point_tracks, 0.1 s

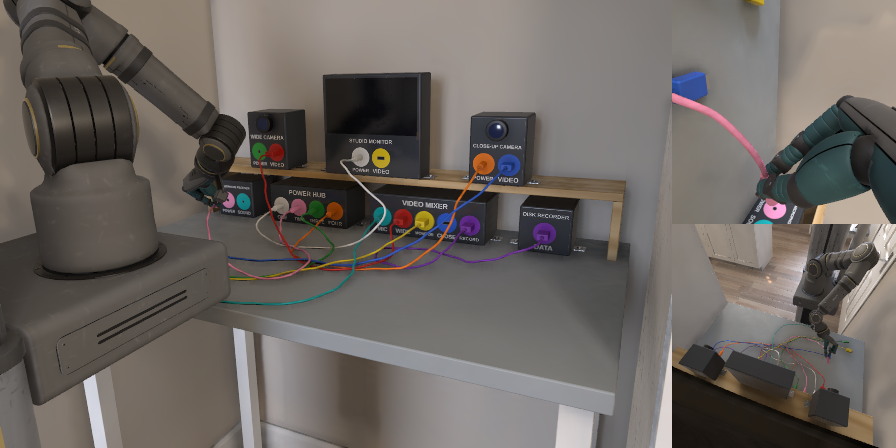R -248 -43 1137, 25 50 83, -95 -3 30, 0, tips 12 30 106, 14 44 106, 5 37 56. Base. Camera 363, -3 -96 -28
0: (183.4, 166.8, 1.038)
1: (215.8, 201.6, 1.134)
2: (207.0, 201.5, 1.140)
3: (0.012, 0.030, 0.106)
4: (0.014, 0.044, 0.106)
5: (0.005, 0.037, 0.056)
base: (0.000, 0.000, 0.000)

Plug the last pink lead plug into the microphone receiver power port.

0: (181.2, 162.7, 1.095)
1: (215.7, 196.4, 1.187)
2: (207.9, 196.0, 1.195)
3: (0.013, 0.042, 0.103)
4: (0.014, 0.036, 0.104)
